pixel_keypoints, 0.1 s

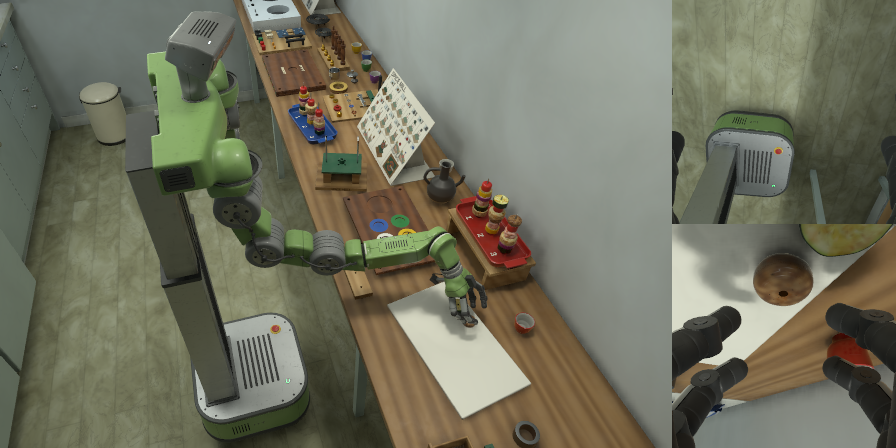R 401 257 1462, 47 81 35, 56 -59 59, 49, tips 18 -33 147, 18 33 147, -18 33 146, -18 -33 147. L -487 -485 2079, 0 70 71, 93 -26 26, 126, tips 18 74 147, 18 -74 147, -18 -74 147, -18 74 147. Base. Camera 2141, 0 -70 -71

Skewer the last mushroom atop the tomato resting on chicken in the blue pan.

R620593512633648515639630508t500510500i500489500m500490500r500510500 L378286500400319500365330500 B500500500
